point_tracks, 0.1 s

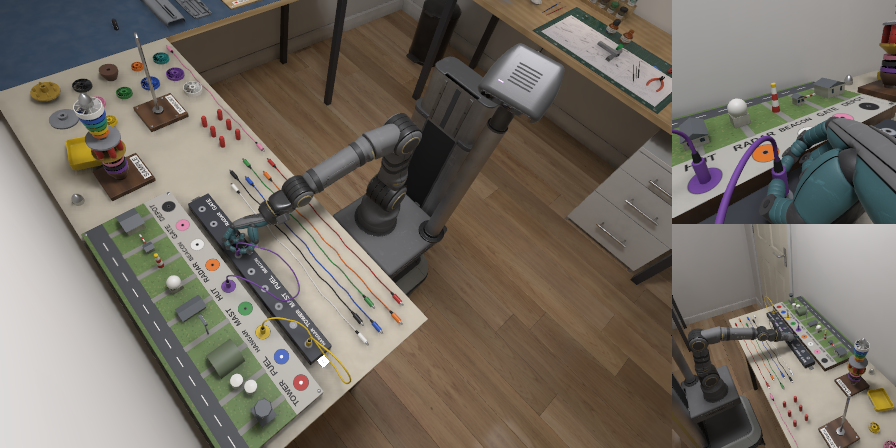R -246 73 1040, -27 96 12, -96 -27 -2, 2, tips 16 28 90, 17 48 91, 5 38 53. Base. Camera 987, 13 -53 -84
0: (247.3, 205.9, 1.026)
1: (239.9, 253.6, 1.041)
2: (231.3, 251.3, 1.040)
3: (0.016, 0.028, 0.090)
4: (0.017, 0.048, 0.091)
5: (0.005, 0.038, 0.053)
base: (0.000, 0.000, 0.000)

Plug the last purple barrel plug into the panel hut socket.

0: (247.9, 206.6, 1.027)
1: (240.2, 254.1, 1.042)
2: (232.4, 252.0, 1.042)
3: (0.015, 0.037, 0.086)
4: (0.017, 0.040, 0.086)
5: (0.005, 0.038, 0.052)
